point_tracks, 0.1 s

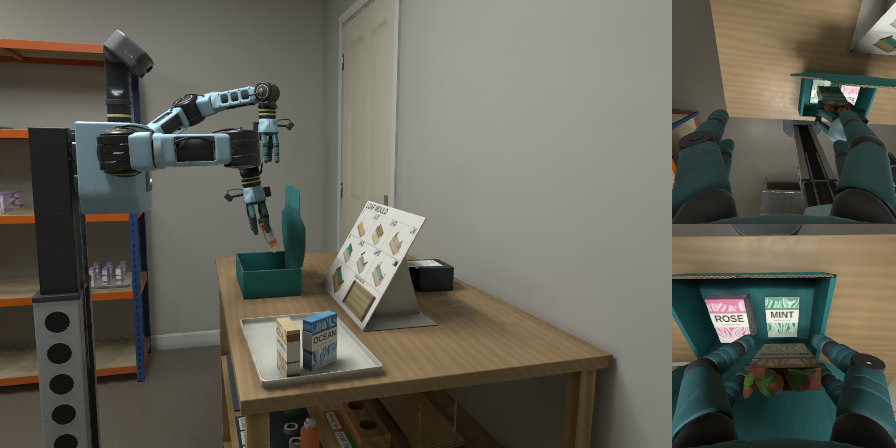R -241 11 1571, 15 97 19, -27 -15 95, 57, tips 19 -36 131, 19 36 131, -19 41 131, -19 -41 131. L -233 -223 1697, -1 99 14, 31 14 -94, 112, tips 19 66 131, 19 -66 131, -19 -66 131, -19 66 131. Base. Camera 414, 1 -99 -14
0: (252.0, 189.2, 1.548)
1: (260.6, 228.3, 1.535)
2: (257.6, 224.6, 1.608)
3: (0.019, -0.036, 0.131)
4: (0.019, 0.036, 0.131)
5: (-0.019, 0.041, 0.131)
6: (-0.019, -0.041, 0.131)
10: (266.6, 122.0, 1.680)
11: (270.6, 158.0, 1.635)
12: (263.5, 157.5, 1.759)
13: (0.019, 0.066, 0.131)
14: (0.019, -0.066, 0.131)
15: (-0.019, -0.066, 0.131)
16: (-0.019, 0.066, 0.131)
base: (0.000, 0.000, 0.000)

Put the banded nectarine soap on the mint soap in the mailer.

0: (257.3, 197.3, 1.555)
1: (265.9, 236.3, 1.542)
2: (262.7, 232.2, 1.615)
4: (0.019, 0.037, 0.131)
5: (-0.019, -0.002, 0.119)
6: (-0.019, 0.002, 0.119)
10: (266.6, 122.0, 1.679)
11: (270.6, 158.0, 1.635)
12: (263.5, 157.4, 1.758)
